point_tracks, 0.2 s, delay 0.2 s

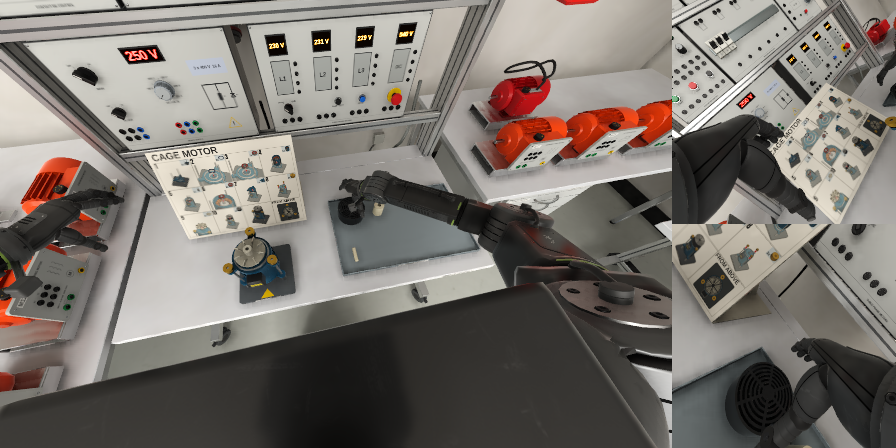R 54 -74 774, -1 50 87, -50 -75 43, 81, tips 13 -28 93, 18 106 94, 3 107 94, -10 107 91, -25 101 75. L -450 -2 444, 9 10 99, -20 98 -8, 81, tips 13 10 103, 18 -89 104, 3 -90 105, -11 -90 102, -24 -88 86. Base. Camera 721, 0 -50 -87
0: (353.3, 178.1, 0.670)
1: (358.5, 212.2, 0.752)
2: (343.0, 191.5, 0.795)
3: (0.013, -0.028, 0.093)
4: (0.018, 0.106, 0.094)
5: (0.003, 0.107, 0.094)
6: (-0.010, 0.107, 0.091)
7: (-0.025, 0.101, 0.075)
10: (17.1, 213.4, 0.325)
11: (100.5, 247.2, 0.440)
12: (115.1, 197.7, 0.448)
13: (0.013, 0.010, 0.103)
14: (0.018, -0.089, 0.104)
15: (0.003, -0.090, 0.105)
16: (-0.011, -0.090, 0.102)
17: (-0.024, -0.088, 0.086)
base: (0.000, 0.000, 0.000)

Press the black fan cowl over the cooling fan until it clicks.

0: (353.3, 180.7, 0.681)
1: (358.6, 214.0, 0.763)
2: (343.4, 193.5, 0.806)
3: (0.013, -0.027, 0.092)
7: (-0.025, 0.102, 0.073)
10: (16.9, 213.6, 0.325)
11: (100.5, 247.3, 0.440)
12: (115.1, 197.8, 0.448)
